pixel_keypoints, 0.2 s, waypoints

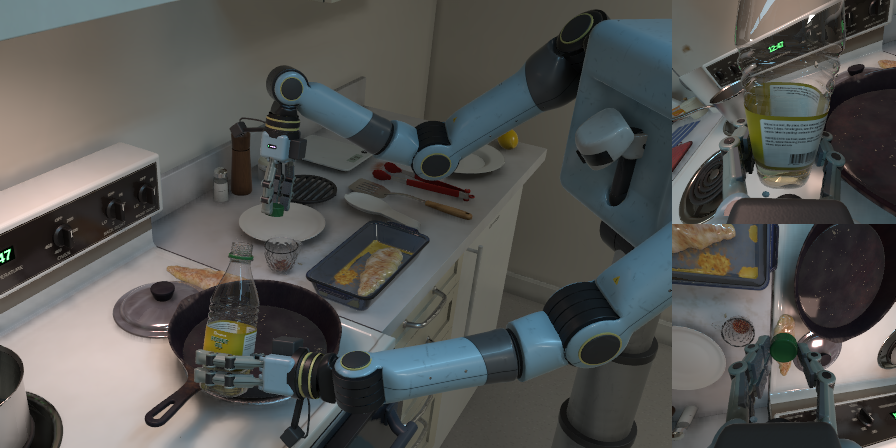R -120 -33 1395, -14 95 28, -37 22 -90, 35. L -181 202 1081, -92 -5 38, 38 -2 92, 60. Camera 824, 5 -88 -47

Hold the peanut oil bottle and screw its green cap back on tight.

R433374466429467460420472466 L450718500391695497364710502
